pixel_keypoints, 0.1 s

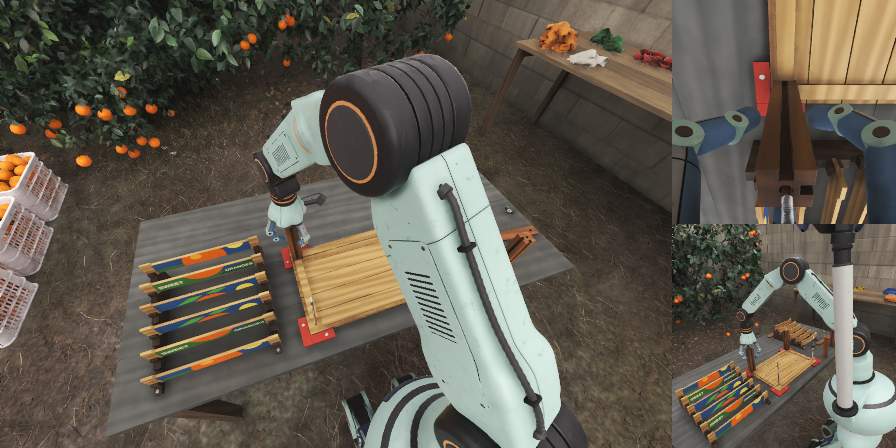R -122 31 735, -1 62 79, -20 77 -61, 45, tips 0 -30 147, 27 16 146, -26 15 146. Base. Head -18 52. Camera 721, 0 -62 -79

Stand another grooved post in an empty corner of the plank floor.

R448461468459490479450524464t500488500i509505500m490505500 B500500500 E500500
